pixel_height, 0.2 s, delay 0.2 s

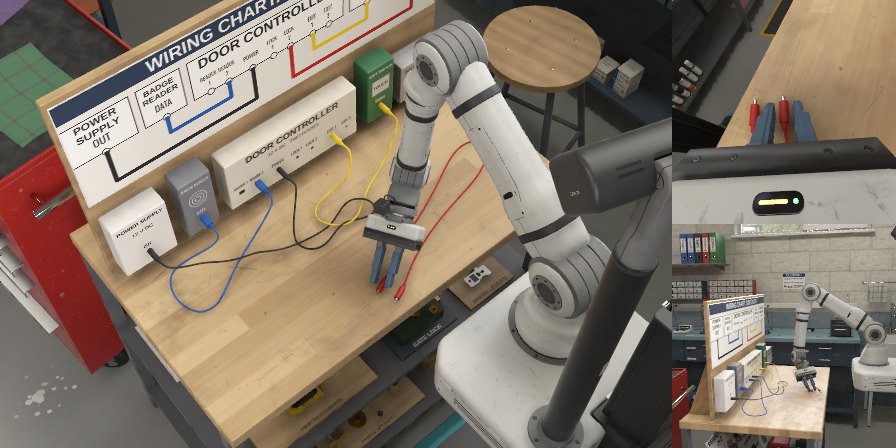R 54 1498 929, -26 61 -75, -89 14 43, 21. Base. Camera 1517, -2 81 58, 100 3 0

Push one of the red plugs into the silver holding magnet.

R381278019500499500479 B500500500
